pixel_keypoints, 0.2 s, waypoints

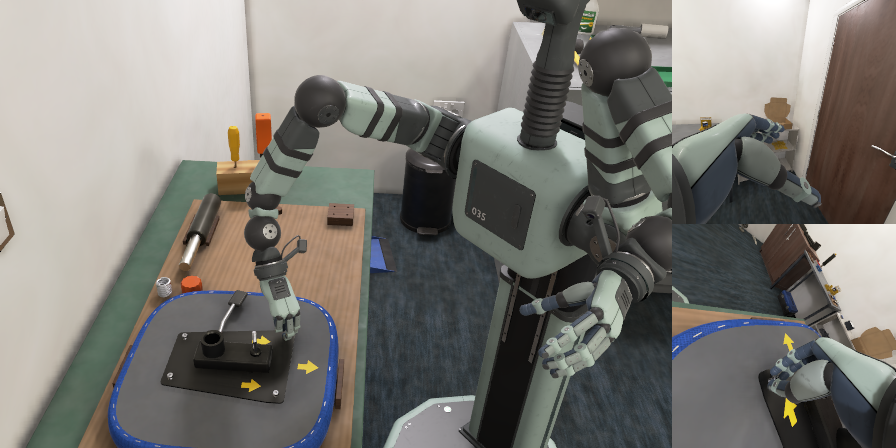R -97 210 1263, -5 82 58, 44 54 -72, 3, tips 12 31 104, 20 46 105, 5 47 105, -8 35 50. L 234 124 738, -89 41 21, 4 -37 93, 81, tips 13 10 103, 18 -89 104, 3 -89 105, -11 -90 102. Base. Camera 992, 2 -82 -58

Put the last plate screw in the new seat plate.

R451590502449654500452662503t501506498i499497498m500497499r500500500 L801597500689625500711694500 B500500500
